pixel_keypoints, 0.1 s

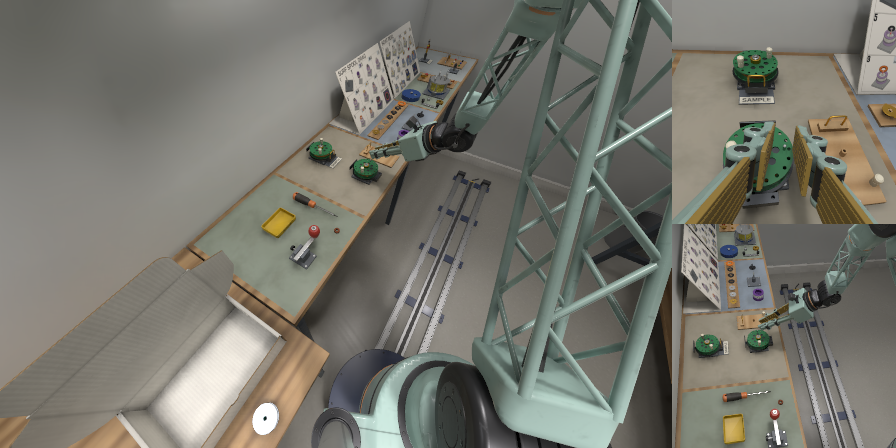R 170 -292 948, -56 -8 83, 70 -57 42, 25. Base. Camera 725, 0 -58 -82

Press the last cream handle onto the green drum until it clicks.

R573376526546388525553381524 B500500500
